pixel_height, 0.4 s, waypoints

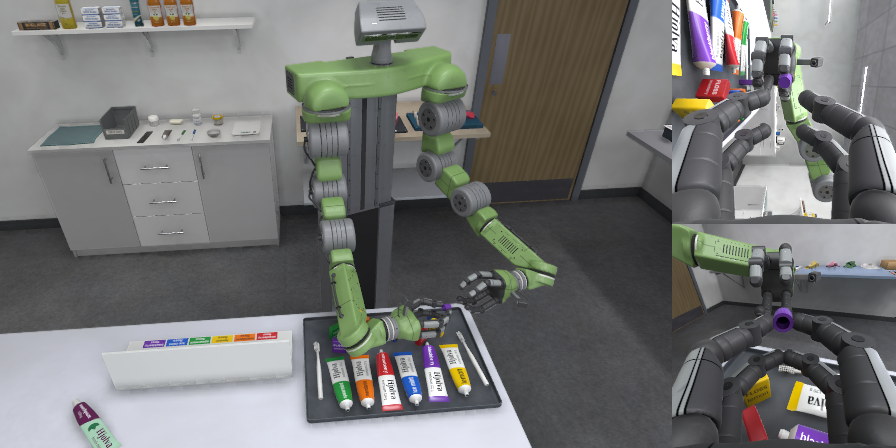R 268 878 904, 92 8 39, 39 0 -92, 12, tips 18 -14 146, 18 14 146, -18 5 143, -18 -7 143. L 339 860 950, -93 0 -38, 0 -100 0, 24, tips 18 20 146, 18 -20 146, -18 -20 147, -18 20 146. Base. Camera 1005, -1 55 84, 100 1 0

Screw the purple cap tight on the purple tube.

R455309128503501492488t500512495i500482492m500491496r500509496 L466295146500500500501t500500500i500500500m500500500
